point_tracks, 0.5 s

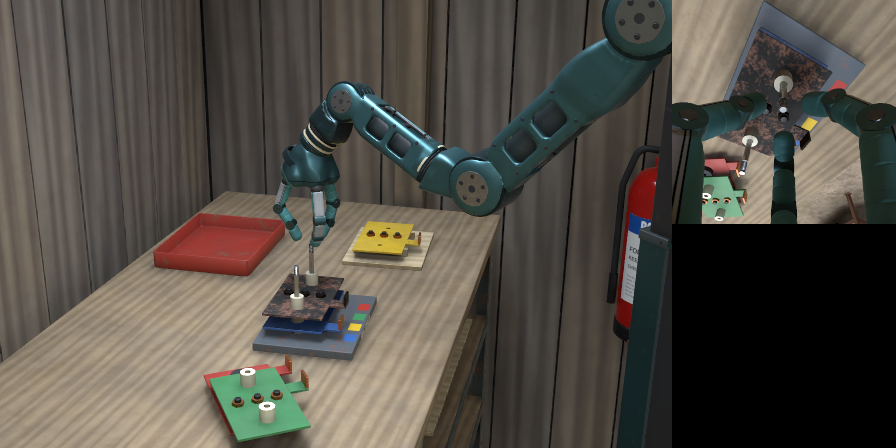R -42 16 1583, 1 94 34, 97 7 -23, 32, tips 0 -25 153, 21 12 152, -21 12 152. Base. Camera 1555, 0 -94 -34
0: (309.2, 165.1, 1.542)
1: (295.6, 231.3, 1.589)
2: (325.2, 233.7, 1.577)
3: (0.000, -0.025, 0.153)
4: (0.021, 0.012, 0.152)
5: (-0.021, 0.012, 0.152)
base: (0.000, 0.000, 0.000)

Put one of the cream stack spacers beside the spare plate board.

0: (309.5, 185.3, 1.554)
1: (296.0, 250.5, 1.601)
2: (325.3, 253.0, 1.589)
